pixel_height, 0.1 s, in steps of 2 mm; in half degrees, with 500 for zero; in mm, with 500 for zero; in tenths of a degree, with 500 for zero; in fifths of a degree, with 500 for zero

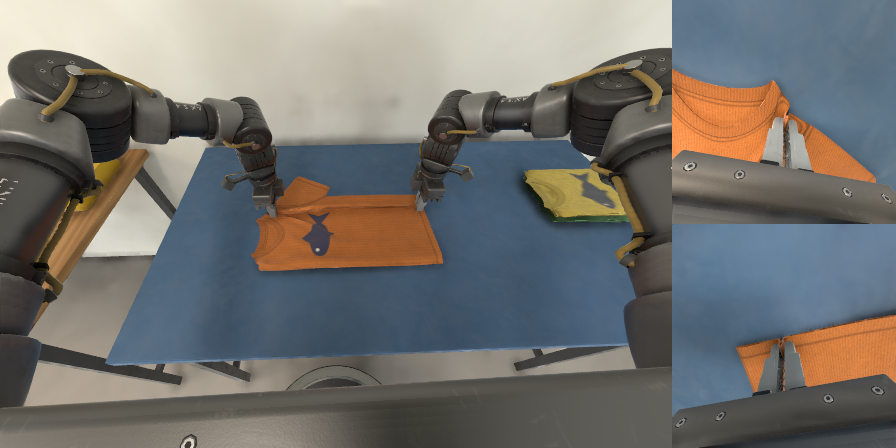R 248 552 491, 0 100 0, 5 0 -100, 4. L -183 552 467, 0 100 0, -5 0 100, 5. Base. Head -3 53. Camera 1367, 0 79 61, 100 0 0

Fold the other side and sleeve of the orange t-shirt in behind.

R419204408500500500498 L272211408500500500502 B500500500
